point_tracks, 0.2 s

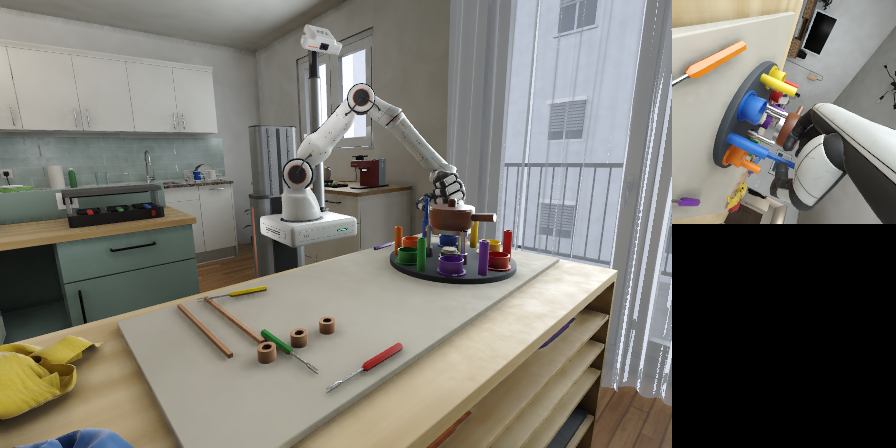R 287 -45 1057, -77 40 -49, 59 16 -80, 13, tips 24 43 155, 25 90 157, 9 63 99, -14 58 87, -30 56 81. Base. Camera 315, -3 -98 -20
0: (450.6, 194.7, 1.116)
1: (423.0, 207.9, 1.070)
2: (431.4, 209.2, 1.044)
3: (0.024, 0.043, 0.155)
4: (0.025, 0.090, 0.157)
5: (0.009, 0.063, 0.099)
6: (-0.014, 0.058, 0.087)
7: (-0.030, 0.056, 0.081)
base: (0.000, 0.000, 0.000)

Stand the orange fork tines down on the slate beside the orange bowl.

0: (452.9, 189.8, 1.123)
1: (426.2, 203.2, 1.076)
2: (434.8, 204.7, 1.050)
3: (0.024, 0.042, 0.155)
4: (0.024, 0.091, 0.157)
5: (0.009, 0.063, 0.102)
6: (-0.014, 0.058, 0.089)
7: (-0.030, 0.056, 0.084)
